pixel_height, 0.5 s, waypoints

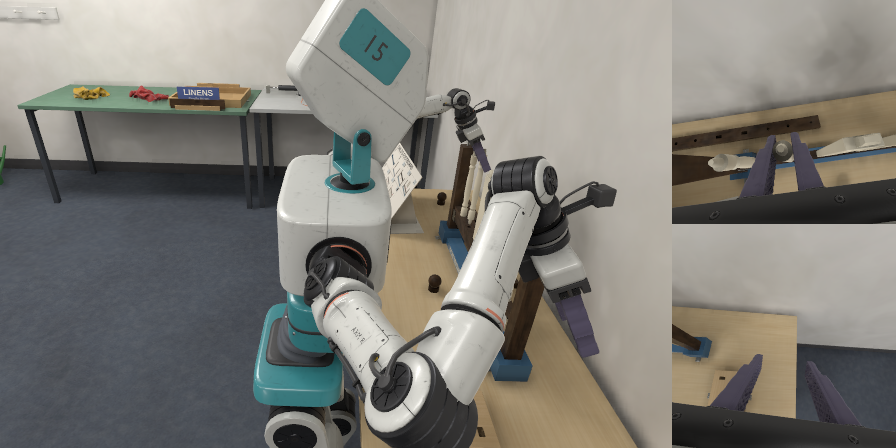R 366 441 488, 50 87 -5, -9 0 -100, 65. L 526 551 1409, 50 87 -1, -2 0 -100, 22. Base. Camera 958, 1 49 87, 100 -3 0

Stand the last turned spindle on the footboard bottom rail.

R576327517500500500500 L483168395500500500479 B501500499
